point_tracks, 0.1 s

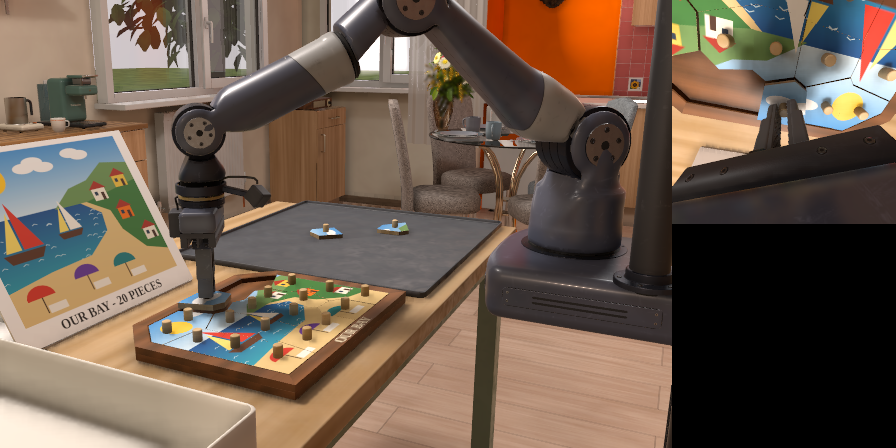R -185 90 980, 1 97 24, 5 24 -97, 11. Base. Camera 376, 0 -97 -24
0: (201.1, 203.7, 0.951)
1: (207.1, 282.1, 0.996)
2: (204.2, 289.3, 0.965)
base: (0.000, 0.000, 0.000)

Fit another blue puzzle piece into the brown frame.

0: (202.2, 205.8, 0.951)
1: (207.0, 285.3, 0.990)
2: (205.2, 290.0, 0.971)
